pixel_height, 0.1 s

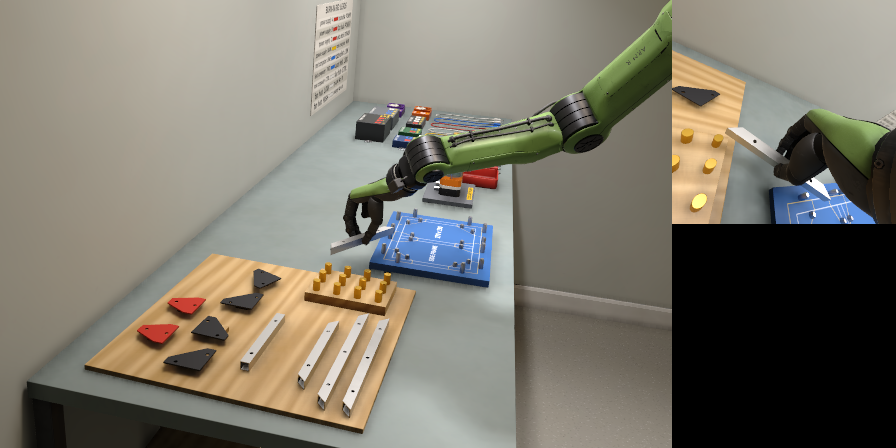R 86 515 1275, -7 100 6, -75 -9 66, 10, tips 15 35 124, 23 60 125, 6 59 126, -10 43 56. Base. Camera 592, 3 36 93, 100 -7 0

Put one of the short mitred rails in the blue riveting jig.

R363234078499505500490t502522492i498490497m500488495r500500500 B500500500
